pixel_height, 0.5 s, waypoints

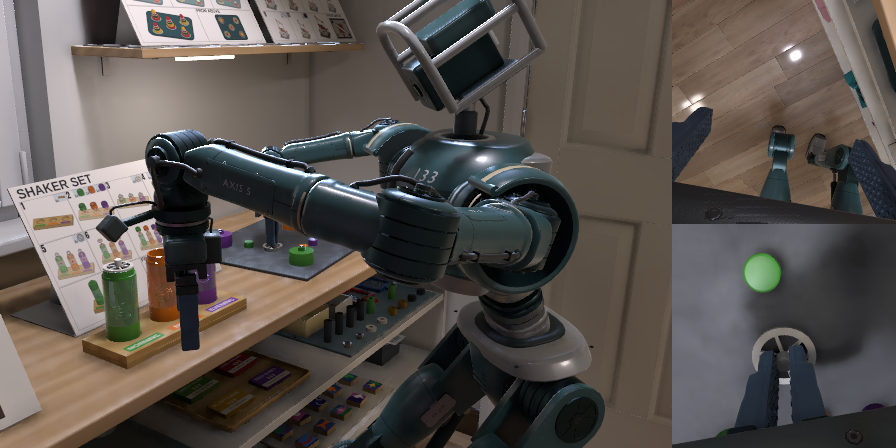R -156 524 1644, 0 100 0, 27 0 96, 11. L -184 359 788, 0 100 0, -26 0 96, 110. Base. Camera 558, 0 28 96, 100 -1 0

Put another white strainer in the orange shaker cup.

R260226086500499500489 L186318199 B500500500
